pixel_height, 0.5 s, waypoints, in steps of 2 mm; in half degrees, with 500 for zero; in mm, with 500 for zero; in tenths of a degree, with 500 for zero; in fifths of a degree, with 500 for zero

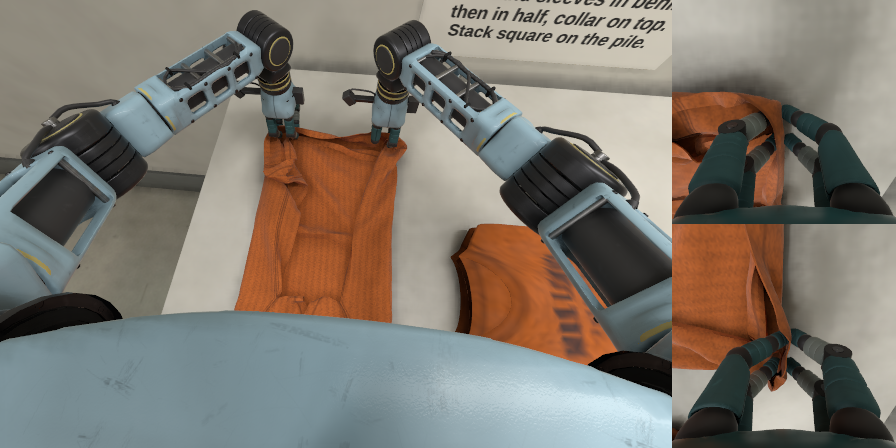R 104 551 455, 1 100 6, 10 -6 99, 0, tips 18 0 130, 19 10 133, -19 6 132, -19 -11 133. L -110 550 476, 1 100 6, 10 -6 99, 0, tips 19 2 131, 19 -9 133, -19 -8 134, -19 7 133. Base. Head 6 66. Camera 1391, 0 91 40, 100 0 0

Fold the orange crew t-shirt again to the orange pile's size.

R381139413498500500500t500519488i500466478m500466477r500536477 L287131414498500501500t500478486i500535477m500538475r500465476 B500500500 E500500
